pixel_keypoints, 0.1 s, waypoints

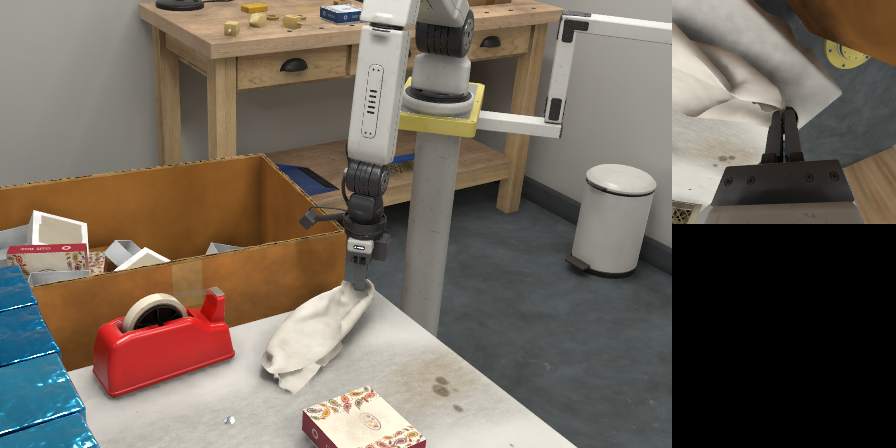R 41 97 1377, -5 90 44, 23 -42 88, 2. Camera 1497, 5 -90 -44

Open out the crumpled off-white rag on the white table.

R538497539533594539535587535
